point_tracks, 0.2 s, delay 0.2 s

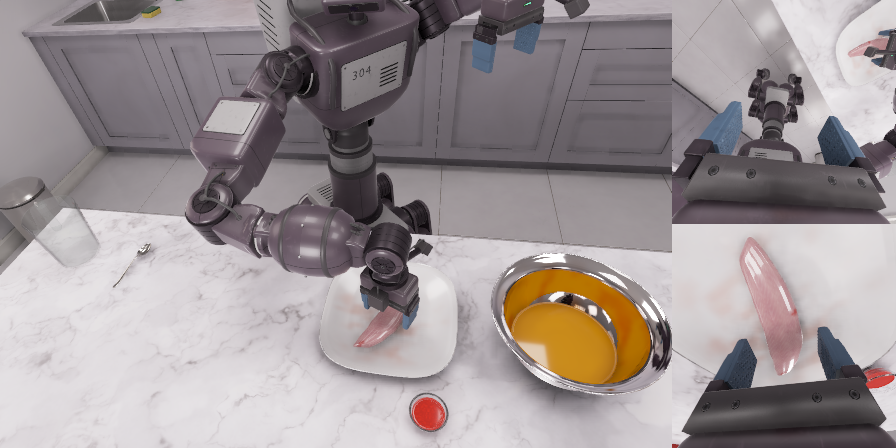R 104 164 832, 10 71 70, 81 35 -47, 76. L 294 -298 747, 10 71 70, -83 45 -33, 94. Camera 753, -10 -71 -70
0: (387.7, 268.2, 0.748)
1: (367.8, 296.8, 0.854)
2: (410.8, 318.5, 0.809)
10: (516.6, -24.1, 0.663)
11: (479.7, 62.8, 0.728)
12: (525.3, 42.3, 0.766)

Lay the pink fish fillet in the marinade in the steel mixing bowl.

0: (387.8, 271.4, 0.756)
1: (368.2, 299.3, 0.863)
2: (410.7, 320.9, 0.818)
10: (516.7, -24.2, 0.663)
11: (479.8, 62.7, 0.728)
12: (525.4, 42.2, 0.766)
